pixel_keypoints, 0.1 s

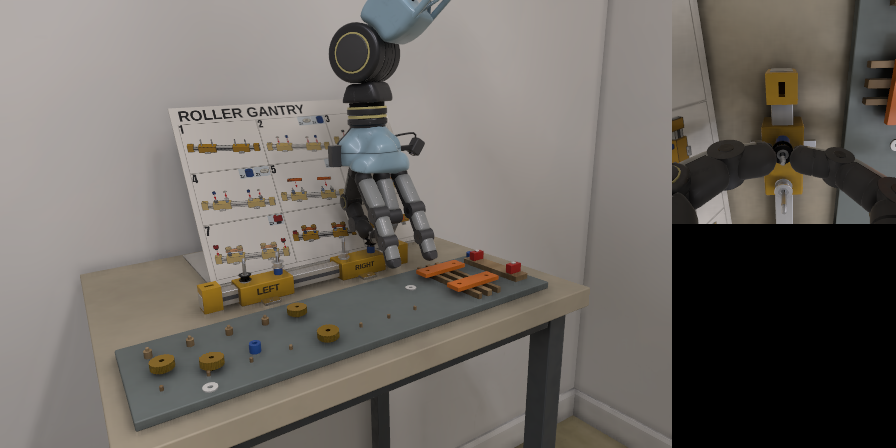R 56 23 769, 5 97 25, 44 20 -88, 10, tips 0 -18 158, 30 111 168, 0 15 160, -30 111 167. Camera 272, -5 -97 -26

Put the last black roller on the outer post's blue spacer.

R532411501531520498538525504t500502499i500500500m500497499r500500500
